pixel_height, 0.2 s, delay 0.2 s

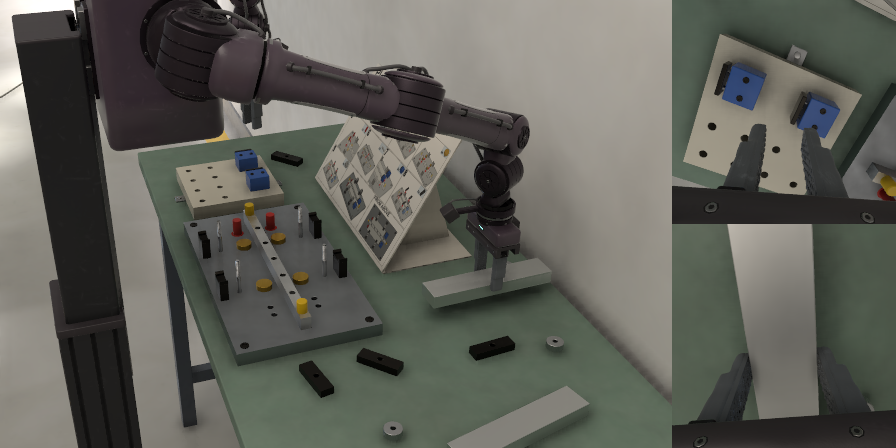R 277 906 1365, 0 100 -1, -35 0 94, 50. L -183 796 1808, 0 100 0, 60 0 -80, 28. Base. Camera 963, 0 50 86, 100 0 0

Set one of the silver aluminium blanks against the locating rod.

R463246129501486500490 L250119167500500500500 B500500500
